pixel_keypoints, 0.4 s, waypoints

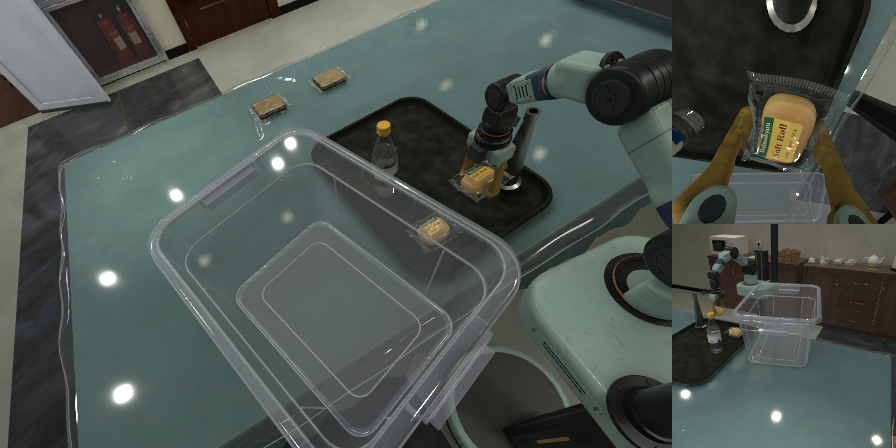R 333 -103 767, 14 57 81, 48 67 -56, 69. Camera 756, -14 -57 -81

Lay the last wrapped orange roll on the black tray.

R650406597627442580651473591
